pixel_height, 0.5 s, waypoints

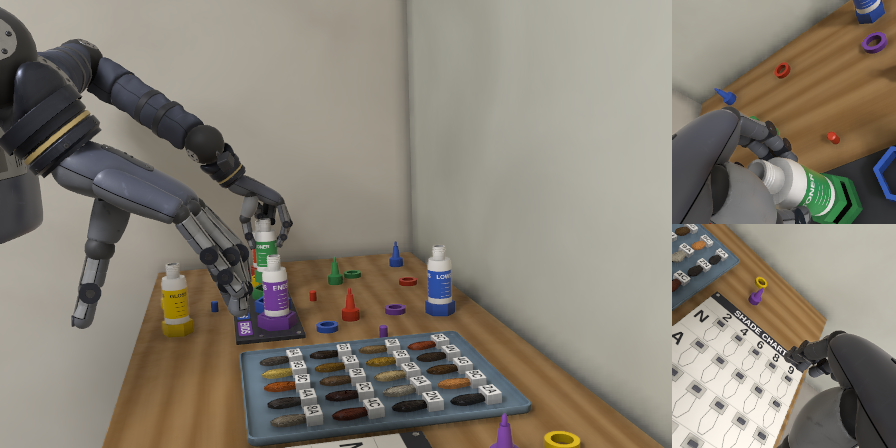R -147 158 541, 0 100 0, 97 0 26, 96, tips 15 -12 123, 21 106 124, 4 106 125, -13 107 122, -28 104 102. L -148 274 1349, 0 100 0, -94 0 -34, 34, tips 15 -19 124, 24 -69 125, 6 -68 126, -10 -43 56, -22 -42 51. Base. Camera 395, -1 18 98, 100 5 0

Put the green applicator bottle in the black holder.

L266246110500500500485t501483497i499508498m500509497r500500500l501501501
